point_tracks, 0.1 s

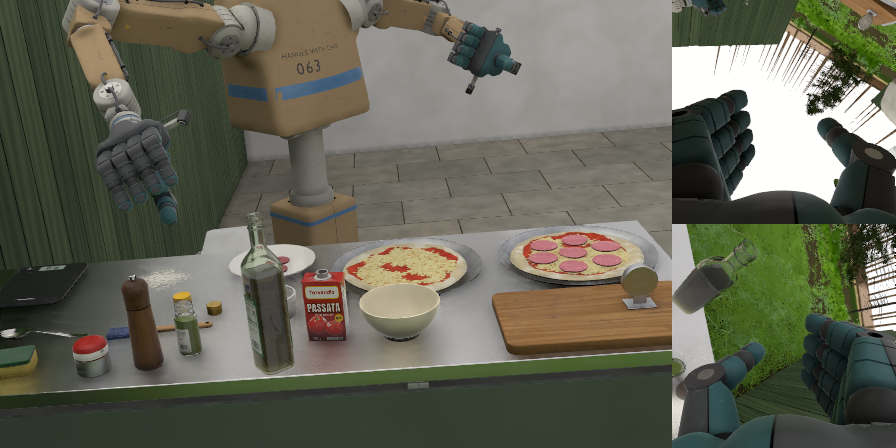R -303 -41 1426, 40 69 -60, -28 -53 -80, 52, tips 0 -40 180, 43 37 183, 14 37 183, -14 37 183, -43 37 183. L 379 -425 2124, -17 21 -96, 90 44 -6, 92, tips 0 60 180, 43 -57 184, 14 -57 184, -14 -57 184, -43 -57 184. Camera 741, -10 -94 -34
0: (136.7, 153.0, 1.498)
1: (164.7, 210.2, 1.455)
2: (145.4, 186.5, 1.397)
3: (0.000, -0.040, 0.180)
4: (0.043, 0.037, 0.183)
5: (0.014, 0.037, 0.183)
6: (-0.014, 0.037, 0.183)
7: (-0.043, 0.037, 0.183)
10: (485.7, 53.2, 2.239)
11: (506.0, 63.5, 2.120)
12: (465.7, 44.7, 2.127)
13: (0.000, 0.060, 0.180)
14: (0.043, -0.057, 0.184)
15: (0.014, -0.057, 0.184)
16: (-0.014, -0.057, 0.184)
17: (-0.043, -0.057, 0.184)

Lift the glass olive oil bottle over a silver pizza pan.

0: (145.2, 170.5, 1.530)
1: (173.3, 228.3, 1.492)
2: (149.3, 210.6, 1.433)
3: (0.000, -0.041, 0.180)
4: (0.043, 0.038, 0.184)
5: (0.014, 0.038, 0.184)
6: (-0.014, 0.038, 0.184)
7: (-0.043, 0.038, 0.184)
10: (485.8, 53.3, 2.240)
11: (506.2, 63.5, 2.120)
12: (465.7, 44.6, 2.127)
